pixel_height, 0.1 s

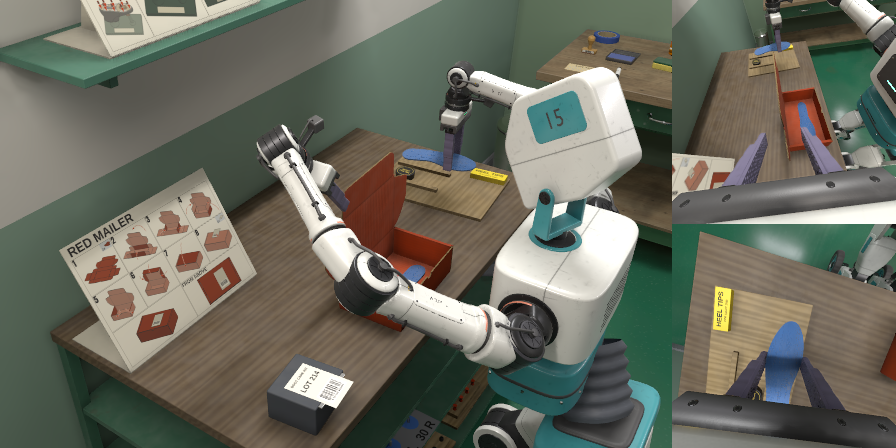R 325 968 1805, -1 100 0, -45 0 -89, 61. L -18 781 1288, 34 76 55, 85 0 -53, 62. Base. Camera 1106, 0 55 84, 100 0 0

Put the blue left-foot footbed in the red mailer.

R452160139500496500499 L328199325 B500500500
